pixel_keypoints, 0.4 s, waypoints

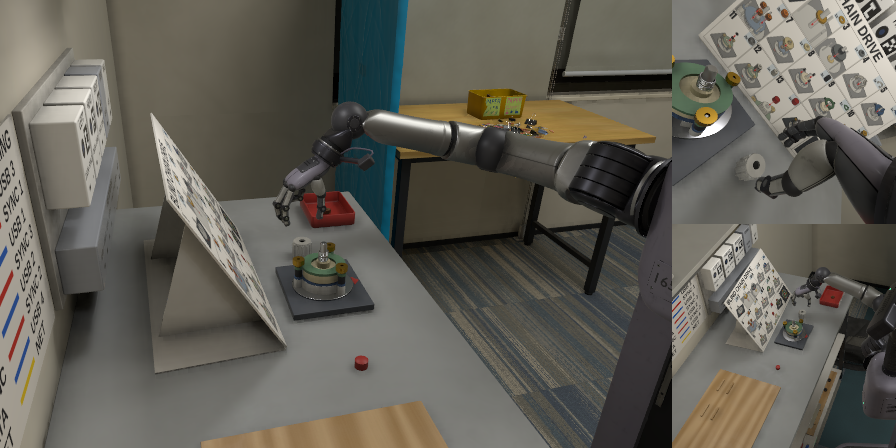R -64 -14 1074, -3 90 44, -92 14 -36, 55, tips 13 5 105, 20 73 105, 5 73 105, -8 34 55. Base. Camera 546, 4 -90 -43

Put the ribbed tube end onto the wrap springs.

R465444528482525524448532529t499501500i500500500m500499500r500500500 B500500500
